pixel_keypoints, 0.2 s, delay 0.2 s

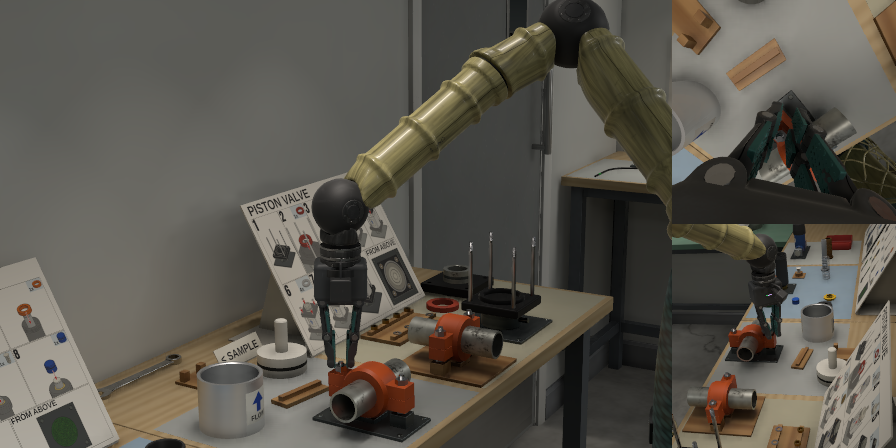R 8 199 1697, 0 98 22, 100 0 0, 16. Camera 683, -2 -97 -23

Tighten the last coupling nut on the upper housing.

R509579498496686506524693490
